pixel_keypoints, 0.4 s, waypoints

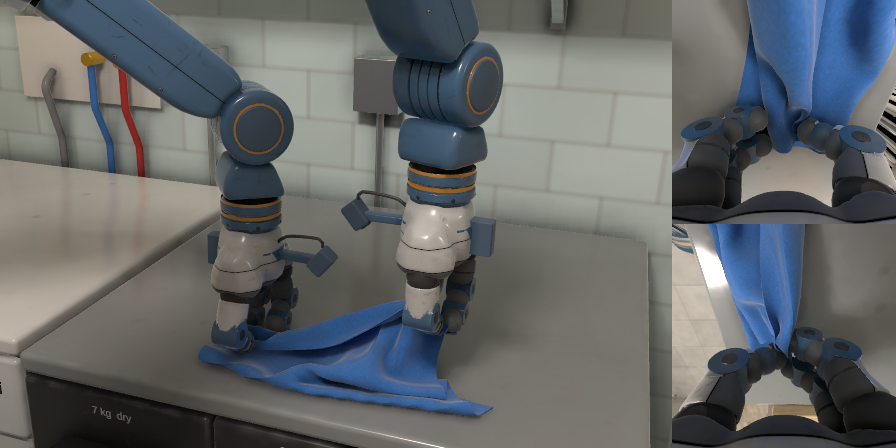R 90 85 735, -2 94 33, 41 -30 86, 0, tips 0 -9 109, 16 8 112, -16 7 112. L -86 109 816, -3 95 32, -33 30 -90, 24, tips 0 24 108, 15 -23 110, -16 -23 110. Camera 1252, 1 -94 -35

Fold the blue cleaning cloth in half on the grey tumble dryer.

R602452499t500504497i499497498m501496497 L418489508413662516425645498t500492500i500509500m500509500
